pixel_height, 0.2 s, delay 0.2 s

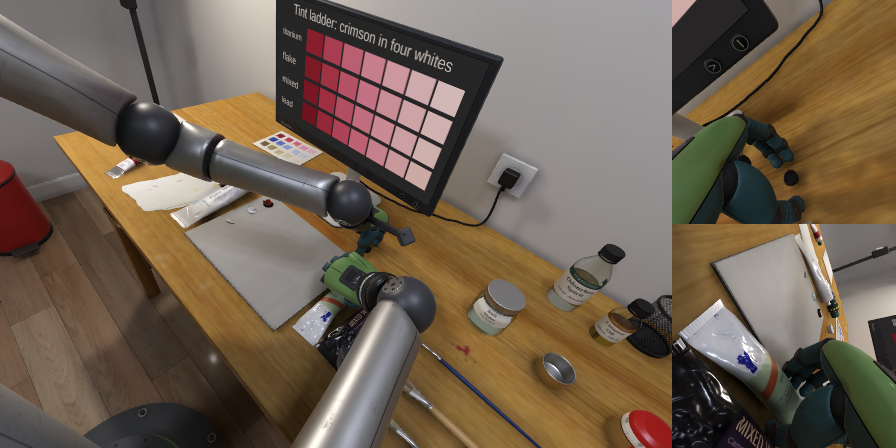R 89 504 351, 23 89 40, -79 -7 61, 39, tips 13 22 124, 21 76 125, 4 76 125, -12 76 122, -28 78 109. L 139 504 477, 3 100 4, -56 5 -83, 37, tips 14 -21 124, 23 -72 125, 6 -73 125, -10 -40 66, -22 -39 60. Camera 520, 9 68 73, 99 -13 0

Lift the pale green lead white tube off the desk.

R346293011500500500513t505488501i500500500m500500500r500500500l500500500 L365248008501500500501t503501501i500500500m500500500r500500500l501500499
